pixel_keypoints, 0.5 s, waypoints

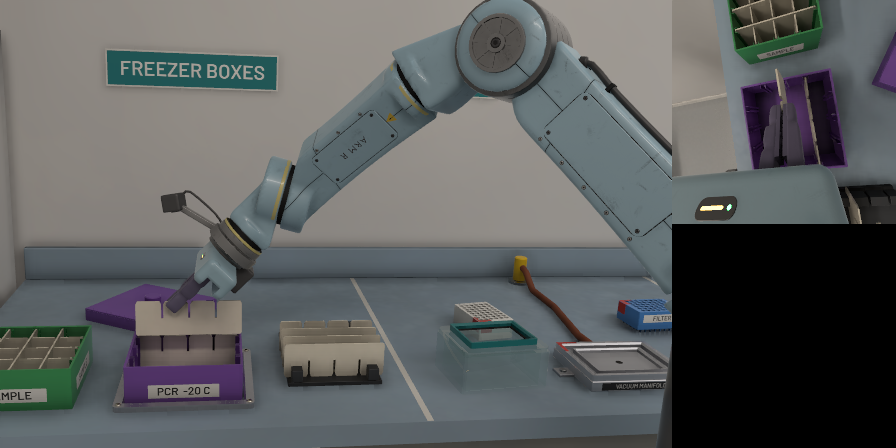R -201 97 920, -72 69 6, -14 -23 96, 1. Camera 419, 4 -97 -23

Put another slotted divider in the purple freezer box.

R406523500338623502339616498
